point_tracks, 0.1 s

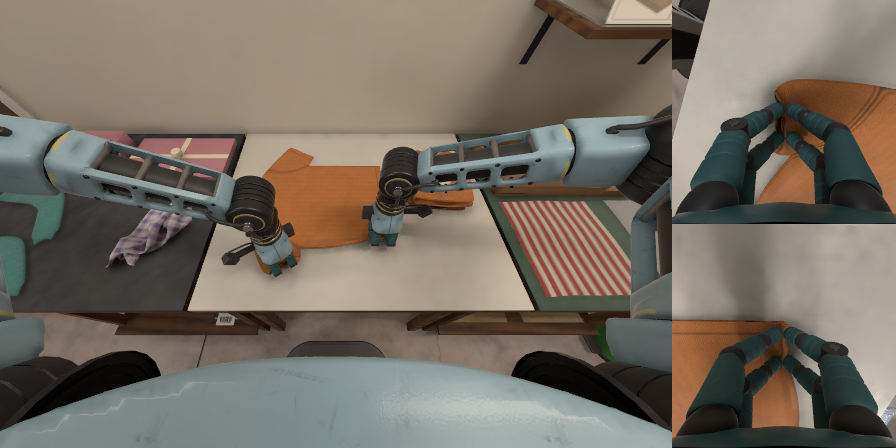R 109 33 568, 0 54 84, 0 84 -54, 0, tips 19 -9 132, 19 7 132, -19 6 132, -19 -9 132. L -130 89 532, 0 54 84, -54 -71 45, 0, tips 19 9 132, 19 -7 133, -19 -7 133, -19 9 133. Base. Head 0 57. Camera 513, 0 -54 -84
0: (387.4, 207.9, 0.467)
1: (377.6, 232.6, 0.574)
2: (378.5, 239.5, 0.563)
3: (0.019, -0.009, 0.132)
4: (0.019, 0.007, 0.132)
5: (-0.019, 0.006, 0.132)
6: (-0.019, -0.009, 0.132)
10: (267.7, 235.6, 0.431)
11: (278.6, 257.0, 0.537)
12: (282.2, 263.6, 0.528)
13: (0.019, 0.009, 0.132)
14: (0.019, -0.007, 0.133)
15: (-0.019, -0.007, 0.133)
16: (-0.019, 0.009, 0.133)
base: (0.000, 0.000, 0.000)
head: (0.001, 0.999)

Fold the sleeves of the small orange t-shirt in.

0: (387.3, 208.6, 0.471)
1: (377.7, 233.2, 0.577)
2: (378.5, 240.1, 0.566)
3: (0.019, 0.025, 0.108)
4: (0.019, -0.040, 0.089)
5: (-0.019, -0.039, 0.089)
6: (-0.019, 0.035, 0.092)
10: (268.1, 236.2, 0.434)
11: (278.8, 257.5, 0.540)
12: (282.4, 264.1, 0.530)
13: (0.019, -0.026, 0.107)
14: (0.019, 0.039, 0.089)
15: (-0.019, 0.039, 0.089)
16: (-0.019, -0.037, 0.090)
